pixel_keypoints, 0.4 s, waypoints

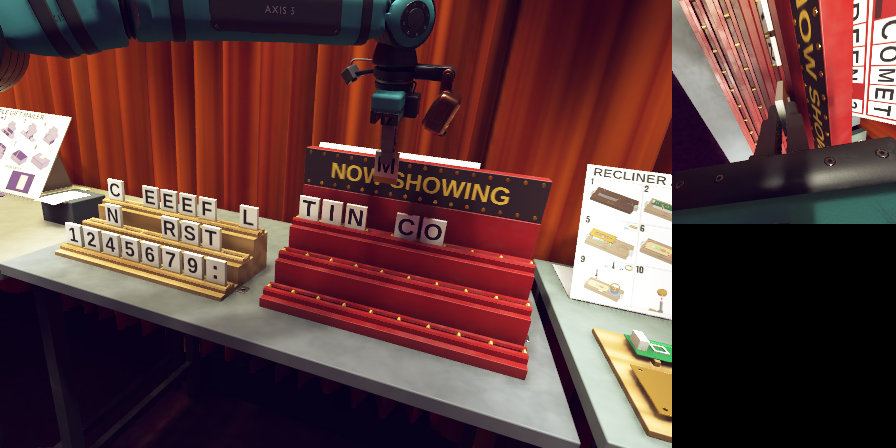R 95 -125 696, -1 85 53, 34 -50 80, 7. Camera 400, 9 -94 -32

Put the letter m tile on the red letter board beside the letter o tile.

R637309458624416467625409460
